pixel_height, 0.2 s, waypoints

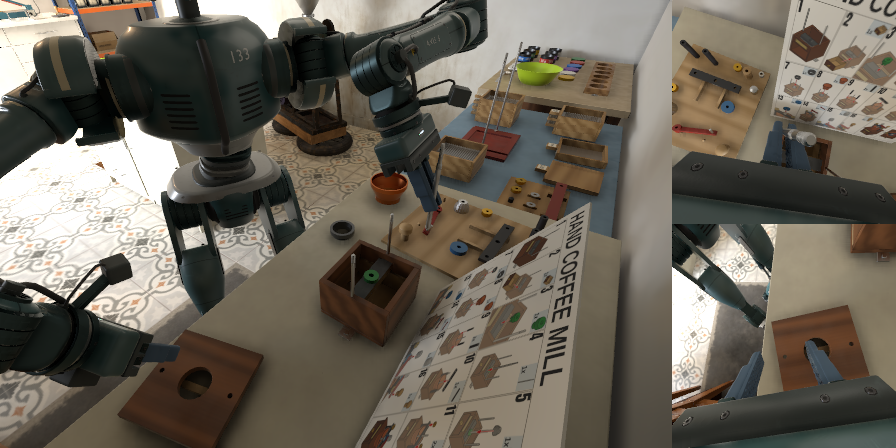R -266 420 265, 16 87 48, 95 0 -32, 59. L 143 297 434, 42 87 -26, -54 0 -84, 7. Base. Camera 512, -1 62 79, 100 2 0

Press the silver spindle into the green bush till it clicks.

R148345093500501500500 L396208205500497500493 B500500500
